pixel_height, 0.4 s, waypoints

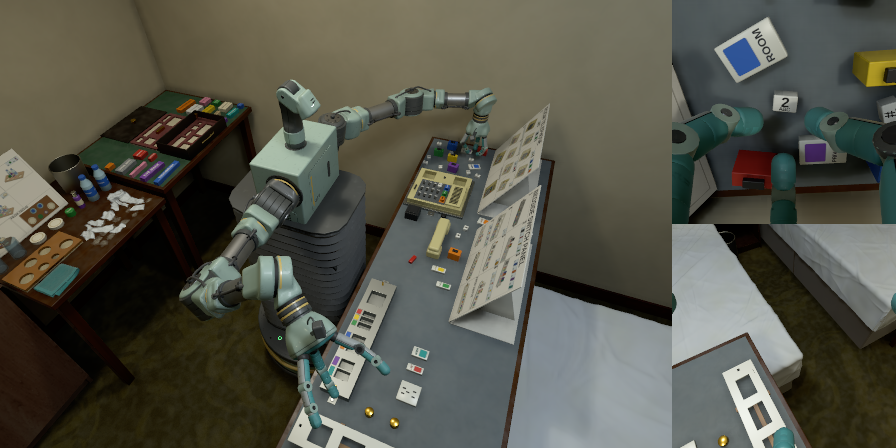R -28 745 317, 51 49 -71, -84 44 -31, 142, tips 0 -82 147, 71 41 147, -71 41 147. L 523 1128 1508, 0 100 0, -100 0 -3, 32, tips 0 24 146, 21 -12 146, -21 -12 147. Base. Camera 1182, -4 71 70, 100 6 0

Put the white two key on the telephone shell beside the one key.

R343391437t500500500m500500500 L472151044500495500499t500501500i500500500m500500500 B500500500
